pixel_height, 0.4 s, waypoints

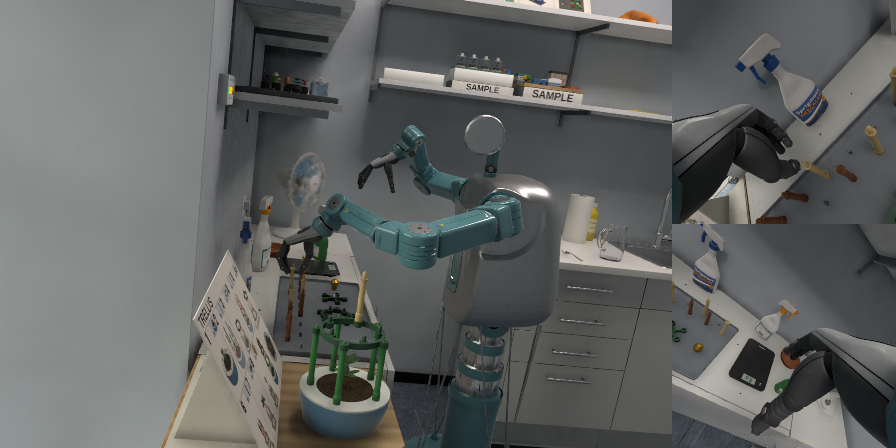R 181 259 1994, 0 100 0, -100 0 9, 96, tips 15 -12 123, 21 106 124, 4 106 125. L -63 452 1497, -4 100 0, 100 4 -7, 21, tips 15 -29 124, 21 -65 125, 4 -64 125. Base. Camera 607, 2 20 98, 99 -12 0

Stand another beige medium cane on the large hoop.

R376187347 L291292086500500499501t500500500i500500500m500500500 B500500500
